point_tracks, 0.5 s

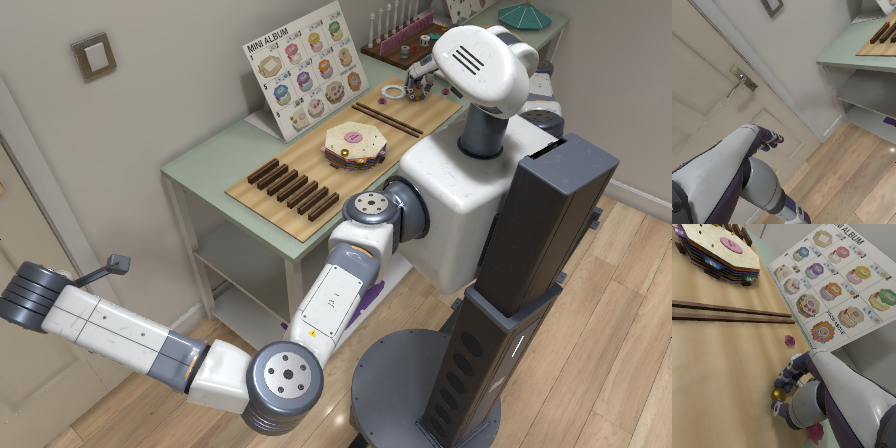R 274 -430 1663, -2 69 72, -100 0 -2, 15, tips 15 31 124, 24 61 126, 7 61 125, -10 40 64, -21 39 58. L -420 157 814, -1 69 72, 58 59 -55, 96, tips 15 12 123, 21 -106 124, 4 -106 125, -13 -107 122, -28 -104 102. Base. Camera 925, 1 -69 -72
0: (421.6, 61.8, 1.576)
1: (421.7, 94.9, 1.663)
2: (411.3, 94.9, 1.662)
3: (0.015, 0.031, 0.124)
4: (0.024, 0.061, 0.126)
5: (0.007, 0.061, 0.125)
6: (-0.010, 0.040, 0.064)
7: (-0.021, 0.039, 0.058)
10: (50.0, 273.3, 0.727)
11: (90.3, 344.2, 0.781)
12: (69.3, 294.7, 0.846)
13: (0.015, 0.012, 0.123)
14: (0.021, -0.106, 0.124)
15: (0.004, -0.106, 0.125)
16: (-0.013, -0.107, 0.122)
17: (-0.028, -0.104, 0.102)
base: (0.000, 0.000, 0.000)

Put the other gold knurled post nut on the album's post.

0: (415.8, 56.9, 1.533)
1: (413.9, 91.0, 1.621)
2: (407.8, 91.3, 1.619)
3: (0.016, 0.043, 0.122)
4: (0.023, 0.055, 0.124)
5: (0.006, 0.054, 0.122)
6: (-0.010, 0.040, 0.059)
7: (-0.020, 0.039, 0.054)
